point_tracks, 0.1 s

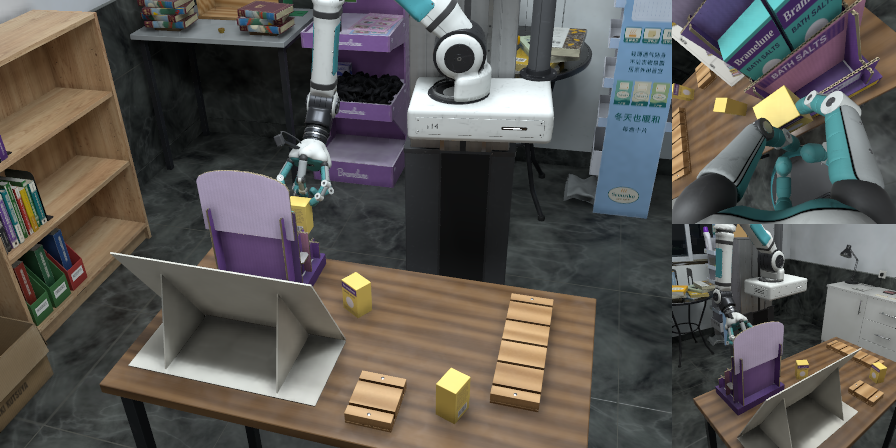R -83 -58 1710, -20 96 -22, 25 26 93, 31, tips 0 17 125, 31 -7 145, 16 22 108, -16 22 108, -31 -7 146. Base. Camera 1035, -6 -84 -54
0: (310.8, 152.4, 1.736)
1: (297.3, 195.9, 1.686)
2: (303.6, 202.1, 1.734)
3: (0.000, 0.017, 0.125)
4: (0.031, -0.007, 0.145)
5: (0.016, 0.022, 0.108)
6: (-0.016, 0.022, 0.108)
7: (-0.031, -0.007, 0.146)
base: (0.000, 0.000, 0.000)

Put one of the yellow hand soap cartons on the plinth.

0: (308.8, 158.3, 1.720)
1: (294.2, 202.1, 1.671)
2: (300.8, 208.4, 1.718)
3: (0.000, 0.016, 0.124)
4: (0.016, -0.005, 0.139)
5: (0.016, 0.022, 0.109)
7: (-0.016, -0.006, 0.139)
